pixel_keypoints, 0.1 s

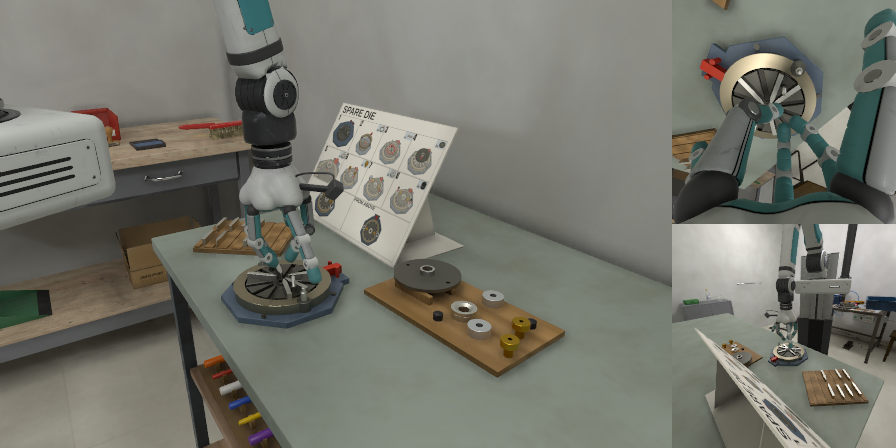R -89 49 803, 3 93 37, -97 12 -22, 14, tips 0 -15 147, 107 -35 134, 9 12 146, -8 12 146, -109 -35 132. Base. Camera 433, -3 -93 -37

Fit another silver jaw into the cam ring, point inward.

R428423563445524557422527560t500500500i504498496m500499500r500499500l498499498 B500500500
